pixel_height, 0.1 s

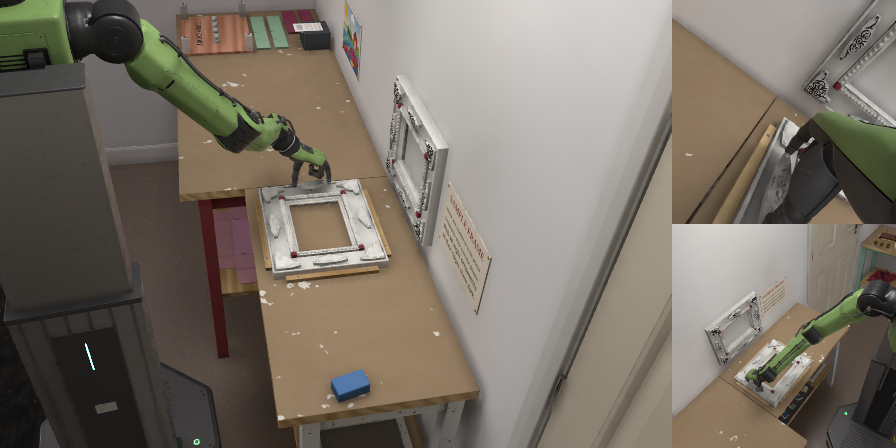R -30 1118 1530, 5 100 0, 98 -5 19, 61, tips 15 -6 124, 15 94 125, 6 45 63, -10 44 55. Base. Camera 1171, 2 64 77, 100 -3 0

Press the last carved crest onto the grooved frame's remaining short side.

R311180050500501501485t501513502i500487501m500500500r500500500 B500500500
